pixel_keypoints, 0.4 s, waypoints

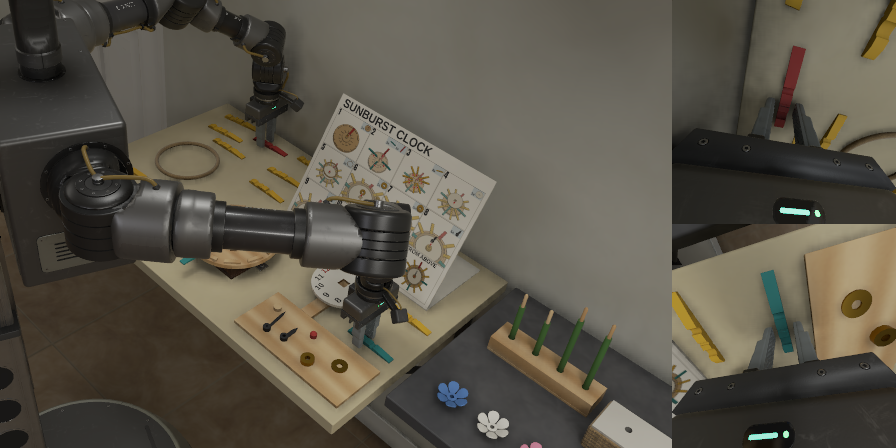R 55 219 1525, -10 77 63, -69 40 -60, 27. L -182 -219 2016, -9 76 64, -61 46 -64, 26. Base. Camera 1138, 10 -77 -63

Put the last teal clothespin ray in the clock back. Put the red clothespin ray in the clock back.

R535601499531661496522670504 L431314501423379501435368501
